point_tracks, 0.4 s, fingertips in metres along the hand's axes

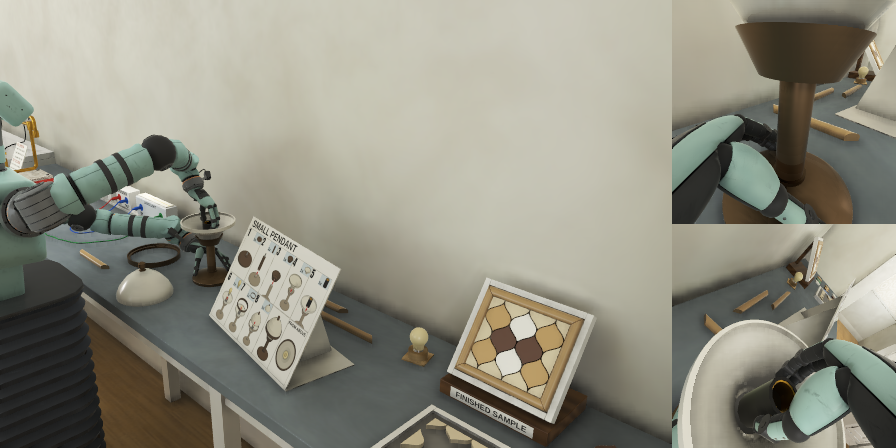R -385 2 1906, 1 94 35, 67 25 -70, 41, tips 13 13 105, 18 66 106, 3 66 105. L -388 145 1956, 25 85 -46, -96 17 -20, 81, tips 13 11 103, 18 -89 104, 3 -90 105. Base. Camera 845, 0 -94 -35
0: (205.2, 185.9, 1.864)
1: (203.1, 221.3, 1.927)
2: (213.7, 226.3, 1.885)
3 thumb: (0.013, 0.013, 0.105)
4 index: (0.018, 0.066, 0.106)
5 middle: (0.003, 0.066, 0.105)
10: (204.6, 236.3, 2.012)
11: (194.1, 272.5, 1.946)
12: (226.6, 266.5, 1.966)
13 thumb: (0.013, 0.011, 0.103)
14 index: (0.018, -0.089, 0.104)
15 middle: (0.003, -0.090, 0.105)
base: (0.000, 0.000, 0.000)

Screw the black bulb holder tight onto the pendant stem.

0: (205.4, 186.1, 1.865)
1: (198.1, 224.1, 1.906)
2: (218.4, 223.8, 1.908)
4 index: (0.017, 0.066, 0.106)
10: (204.9, 238.0, 2.014)
11: (195.5, 274.0, 1.950)
12: (225.4, 268.7, 1.969)
13 thumb: (0.004, -0.013, 0.106)
14 index: (0.018, -0.089, 0.105)
15 middle: (0.000, -0.065, 0.105)
